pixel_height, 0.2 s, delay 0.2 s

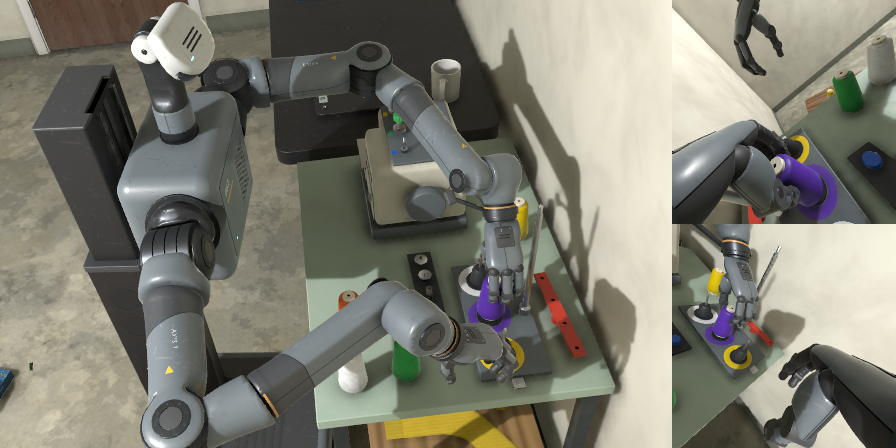R 138 1009 672, 0 100 0, 94 0 34, 56, tips 17 10 123, 27 83 125, 6 83 125, -16 83 121. L 216 1090 913, 0 100 0, -8 0 100, 36, tips 16 -21 123, 26 -74 125, 6 -73 125, -14 -66 121. Camera 1184, -6 70 71, 100 8 0

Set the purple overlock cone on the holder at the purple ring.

R471368175500500500501t499500500i501500500m500500500r500500500 L493288083500500500485t505468489i498522494m500511497r500500500
